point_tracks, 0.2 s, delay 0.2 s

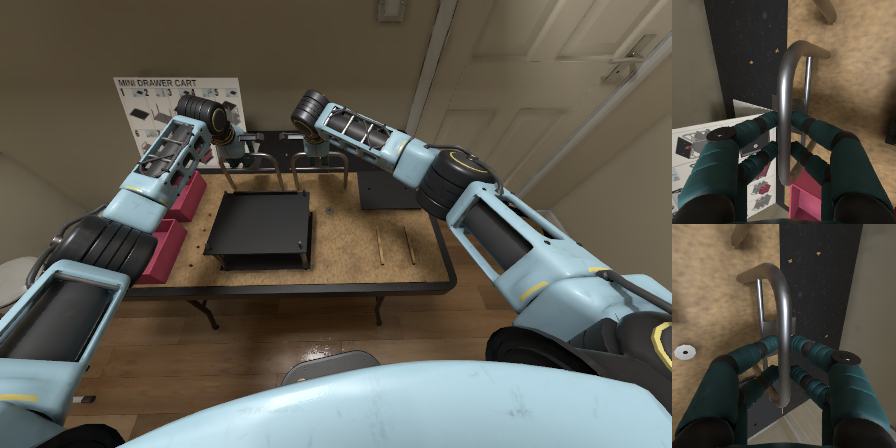R -51 -213 679, -1 5 100, -2 -100 5, 7, tips 19 -11 131, 19 12 131, -19 12 131, -19 -11 131. L -274 -209 678, -1 5 100, 2 100 -5, 7, tips 19 12 130, 19 -11 130, -19 -11 131, -19 12 130. Base. Camera 600, 0 -57 -82
0: (314.9, 135.2, 0.559)
1: (318.2, 157.2, 0.678)
2: (318.1, 148.3, 0.680)
3: (0.019, -0.011, 0.131)
4: (0.019, 0.012, 0.131)
5: (-0.019, 0.012, 0.131)
6: (-0.019, -0.011, 0.131)
10: (225.7, 136.5, 0.558)
11: (244.4, 158.3, 0.677)
12: (244.4, 149.6, 0.679)
13: (0.019, 0.012, 0.130)
14: (0.019, -0.011, 0.130)
15: (-0.019, -0.011, 0.131)
16: (-0.019, 0.012, 0.130)
base: (0.000, 0.000, 0.000)

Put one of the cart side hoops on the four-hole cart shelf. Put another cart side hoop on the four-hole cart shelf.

0: (311.9, 97.9, 0.485)
1: (316.1, 128.6, 0.604)
2: (315.9, 121.4, 0.605)
3: (0.019, 0.006, 0.122)
4: (0.019, -0.015, 0.115)
5: (-0.019, -0.015, 0.116)
6: (-0.019, 0.015, 0.116)
10: (208.8, 99.0, 0.483)
11: (233.3, 129.7, 0.602)
12: (233.3, 122.4, 0.603)
13: (0.019, -0.005, 0.122)
14: (0.019, 0.014, 0.115)
15: (-0.019, 0.016, 0.115)
16: (-0.019, -0.014, 0.116)
